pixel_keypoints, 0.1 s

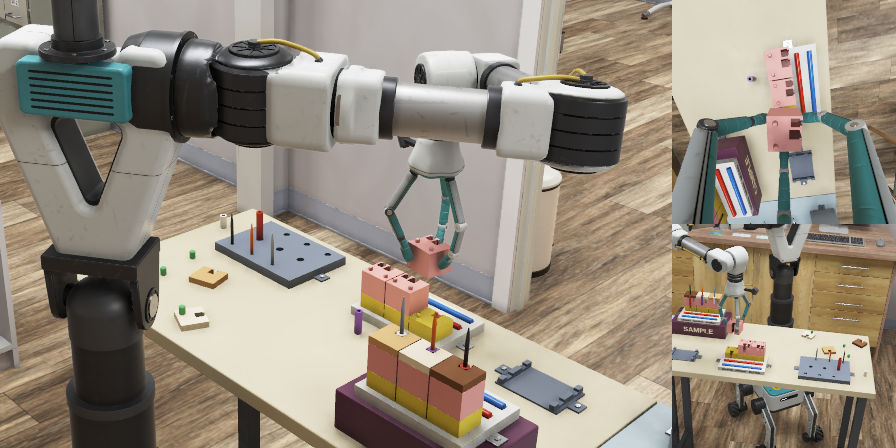R 148 49 1660, -3 90 43, 100 -1 10, 50, tips 0 -31 199, 28 17 199, -26 16 199. Base. Camera 902, 3 -90 -42

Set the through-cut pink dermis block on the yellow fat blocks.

R604482508582586505615581509t500513497i482488495m516490495 B500500500
